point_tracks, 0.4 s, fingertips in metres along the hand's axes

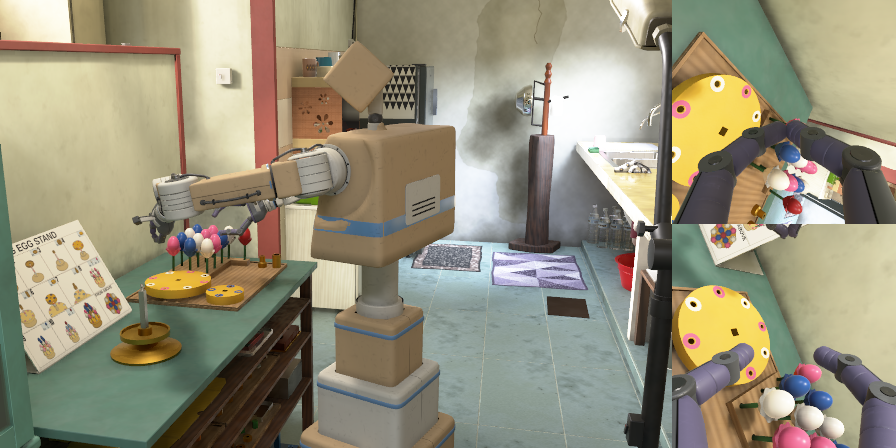R -357 -3 2114, -91 41 -8, -41 -85 34, 48, tips 0 -32 146, 0 32 147. L -526 28 1986, -43 39 81, -35 -90 24, 0, tips 0 9 146, 0 -5 146. Base. Camera 691, -1 -97 -23
0: (255.1, 206.3, 2.124)
1: (223.2, 231.3, 2.103)
2: (215.5, 212.8, 2.125)
3 thumb: (0.000, -0.032, 0.146)
4 index: (0.000, 0.032, 0.147)
10: (162.8, 216.3, 1.888)
11: (152.4, 229.6, 1.988)
12: (154.3, 235.9, 1.983)
13 thumb: (0.000, 0.009, 0.146)
14 index: (0.000, -0.005, 0.146)
base: (0.000, 0.000, 0.000)

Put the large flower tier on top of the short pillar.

0: (255.1, 208.2, 2.125)
1: (223.2, 233.3, 2.103)
2: (215.5, 214.6, 2.126)
10: (162.7, 218.7, 1.889)
11: (152.2, 231.8, 1.989)
12: (154.3, 238.2, 1.984)
13 thumb: (0.000, 0.007, 0.145)
14 index: (0.000, -0.001, 0.144)
